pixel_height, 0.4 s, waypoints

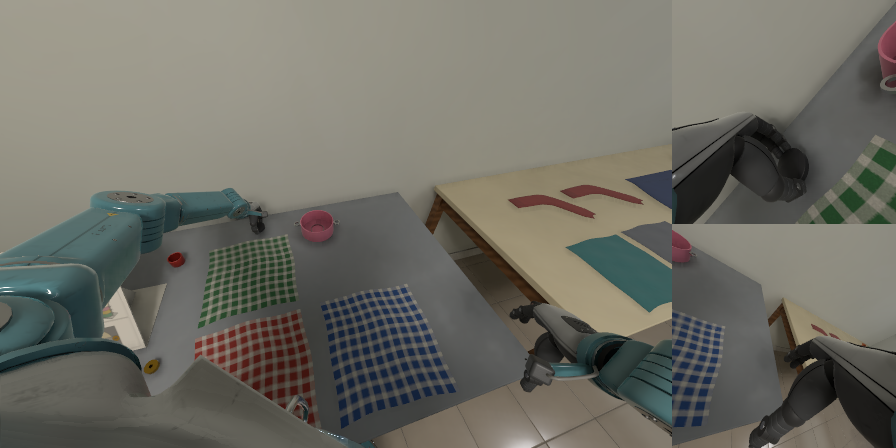R 325 423 132, 0 100 0, 42 0 91, 96, tips 15 -12 123, 21 106 124, 4 106 125. L -300 602 615, 0 100 1, 11 1 -99, 44, tips 15 -15 124, 21 -74 126, 4 -73 125. Base. Head 25 44. Camera 632, 0 70 72, 100 0 0

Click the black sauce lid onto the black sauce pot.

R522345209t500501500i500500500m500500500 L256222044500500500485t501480497i499512498m500506499 B500500500
